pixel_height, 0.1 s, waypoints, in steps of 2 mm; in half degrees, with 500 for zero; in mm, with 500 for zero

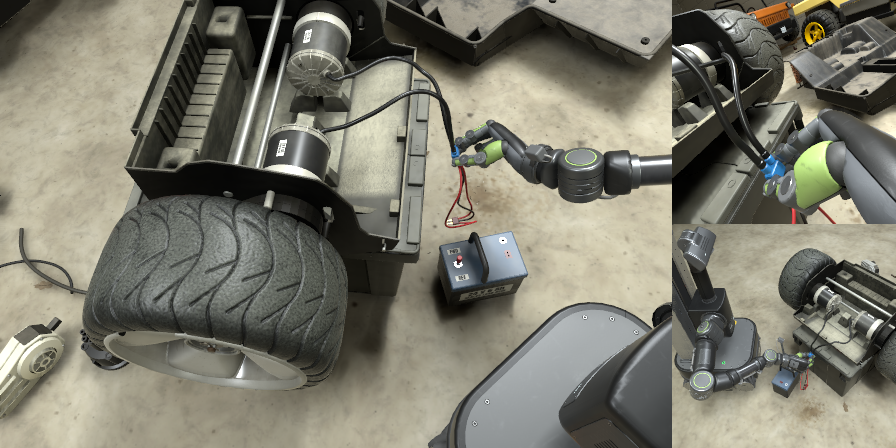R 142 793 562, -89 46 2, 5 5 100, 14, tips 16 29 113, 26 60 112, 6 58 114, -12 48 55, -26 46 51. Camera 1119, -9 88 47, 99 10 0

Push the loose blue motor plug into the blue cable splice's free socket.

R458159147501509476487t506526490i498490497m500492496r500499500l500499500
